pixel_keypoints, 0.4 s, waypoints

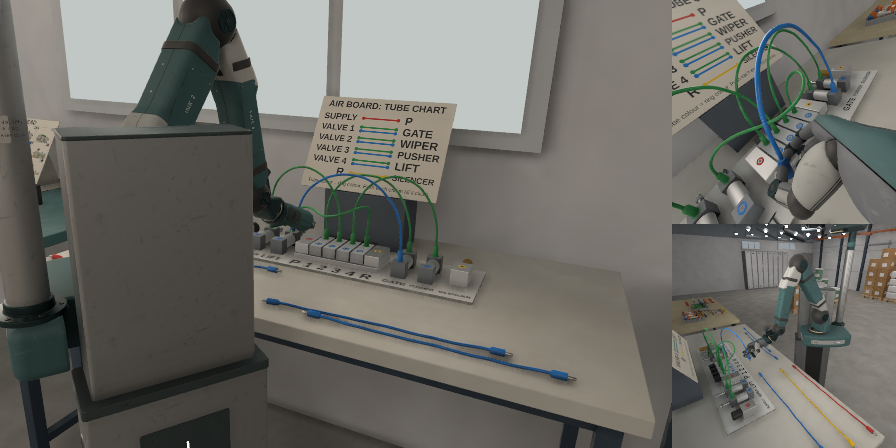R -108 2 1306, -20 23 95, 96 26 14, 1, tips 18 35 105, 19 57 108, 6 44 63. Base. Camera 502, 4 -96 -29

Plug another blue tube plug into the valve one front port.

R480493541474503540479503539t502515492i503484489m500500500 B500500500
